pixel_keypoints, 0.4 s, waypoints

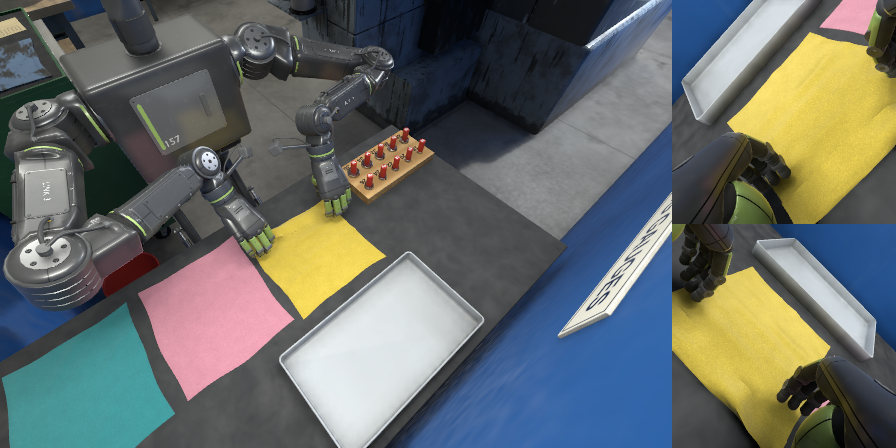R -192 32 787, -2 53 85, 77 55 -32, 48, tips 15 15 124, 21 78 125, 4 78 125, -13 79 122, -28 80 109. L -31 -56 847, -7 42 91, -44 -83 35, 48, tips 15 -16 125, 21 -79 126, 4 -79 125, -13 -79 122, -28 -81 109. Base. Camera 705, -1 -56 -83

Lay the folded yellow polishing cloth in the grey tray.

R412476470414508473431529475t500499499i500500500m500499500r500500500l500500500 L491423478483448482496482476t500499500i500500500m500500500r500500500l500500500 B500500500
